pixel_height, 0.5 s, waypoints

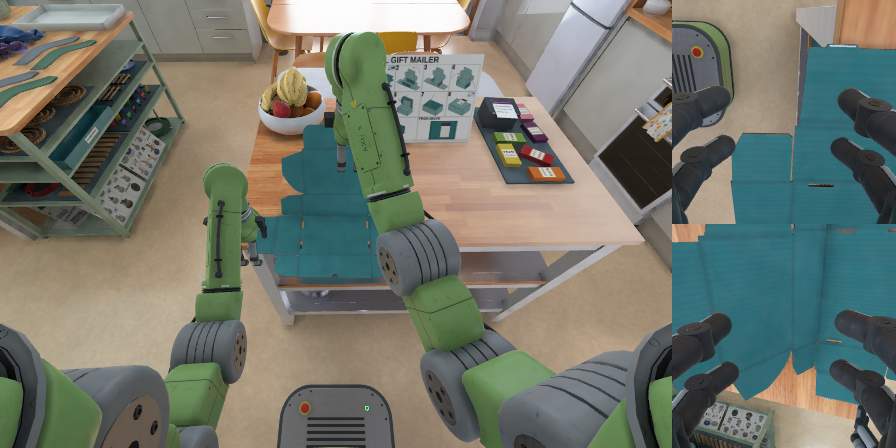R 30 448 526, 0 95 31, 2 31 -95, 64, tips 18 -40 146, 18 40 146, -18 39 146, -18 -40 146. L -221 662 387, 0 100 0, 0 0 100, 66, tips 19 41 147, 18 -41 147, -18 -42 147, -18 41 147. Base. Head 0 55. Camera 729, 0 82 57, 100 0 0

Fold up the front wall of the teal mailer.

R347187211502501500498t500501500i500499500m500500501r500500500 L270237061500445500508t500503500i500497500m500497500r500504500 B501500500 E501500
